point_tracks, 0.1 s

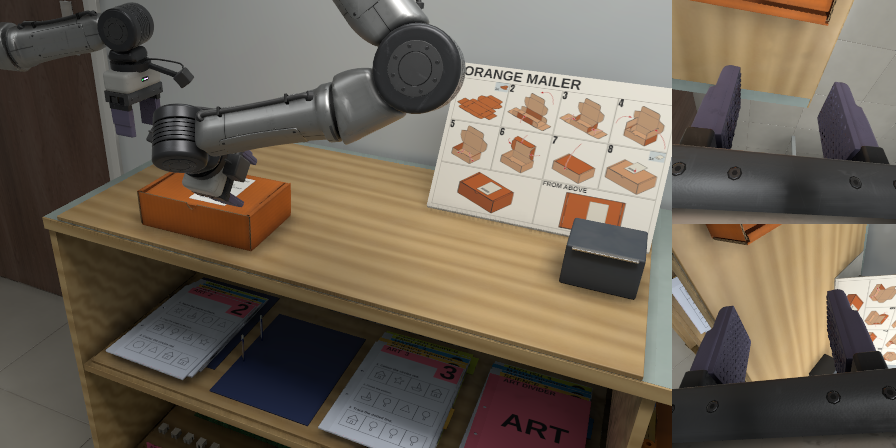R -155 -70 1029, 29 24 93, 28 -95 16, 60. L -363 -184 1207, -2 88 47, -41 42 -81, 60. Base. Camera 1404, 2 -88 -47
0: (198.7, 151.8, 0.918)
1: (228.0, 202.0, 1.022)
2: (243.3, 154.2, 1.035)
10: (129.2, 57.0, 1.150)
11: (122.8, 129.1, 1.174)
12: (151.3, 116.2, 1.239)
base: (0.000, 0.000, 0.000)

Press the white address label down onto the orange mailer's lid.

0: (203.3, 148.6, 0.912)
1: (232.3, 199.7, 1.016)
2: (247.8, 151.7, 1.029)
10: (125.4, 54.5, 1.152)
11: (118.7, 126.6, 1.175)
12: (147.4, 113.8, 1.241)
